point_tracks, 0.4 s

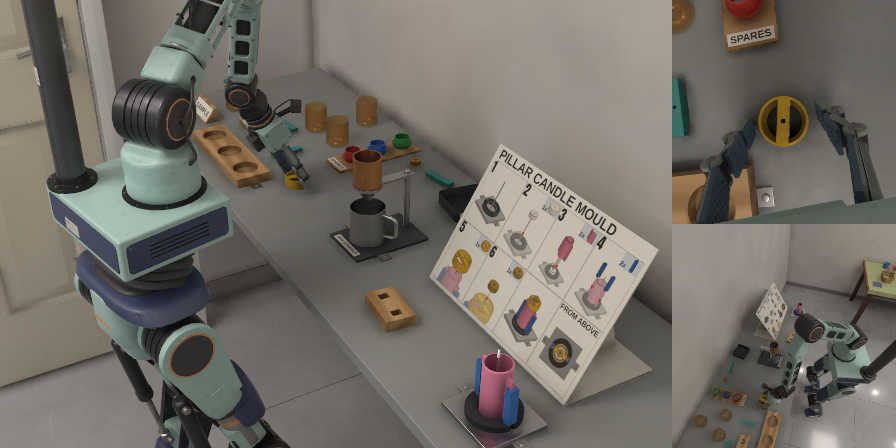R -94 -117 2182, 39 63 68, 55 43 -71, 78. Base. Camera 1078, -2 -85 -53
0: (272.9, 137.7, 2.100)
1: (284.1, 164.7, 2.217)
2: (306.1, 181.3, 2.147)
base: (0.000, 0.000, 0.000)

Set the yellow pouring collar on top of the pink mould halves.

0: (272.8, 137.7, 2.100)
1: (286.8, 166.8, 2.208)
2: (303.1, 179.1, 2.156)
